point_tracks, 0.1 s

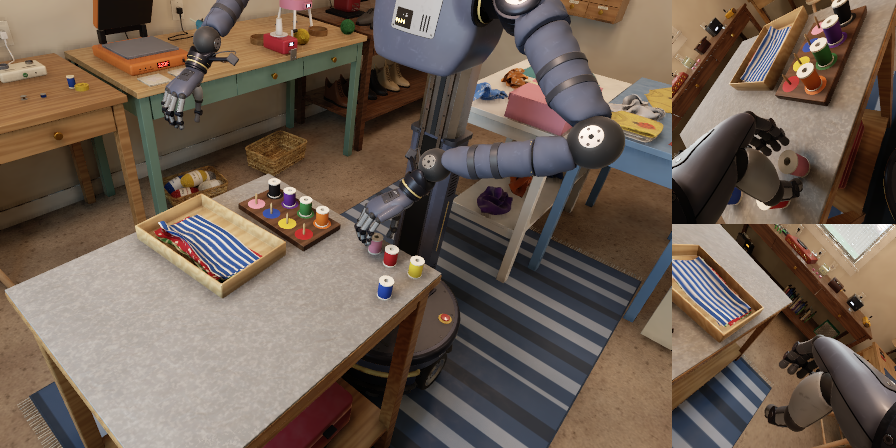R -403 -282 1304, -11 85 52, -45 42 -78, 52, tips 15 13 124, 21 80 125, 3 80 126, -13 80 122, -27 83 109. L 100 25 1154, -7 81 59, 98 -6 19, 47, tips 15 -16 124, 21 -78 125, 4 -78 125, -13 -78 122, -27 -80 109. Base. Camera 1525, 7 -80 -59
0: (185.1, 75.8, 1.242)
1: (196.5, 116.7, 1.333)
2: (178.1, 123.4, 1.276)
3: (0.015, 0.013, 0.124)
4: (0.021, 0.080, 0.125)
5: (0.003, 0.080, 0.126)
6: (-0.013, 0.080, 0.122)
7: (-0.027, 0.083, 0.109)
10: (382.4, 191.4, 1.084)
11: (389.6, 232.4, 1.161)
12: (362.7, 234.1, 1.148)
13: (0.015, -0.016, 0.124)
14: (0.021, -0.078, 0.125)
15: (0.004, -0.078, 0.125)
16: (-0.013, -0.078, 0.122)
17: (-0.027, -0.080, 0.109)
base: (0.000, 0.000, 0.000)

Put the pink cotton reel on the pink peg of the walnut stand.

0: (185.0, 75.8, 1.242)
1: (196.4, 116.7, 1.333)
2: (178.1, 123.4, 1.276)
5: (0.004, 0.080, 0.126)
10: (382.0, 194.3, 1.088)
11: (389.2, 235.0, 1.165)
12: (362.3, 236.7, 1.153)
13: (0.015, -0.015, 0.124)
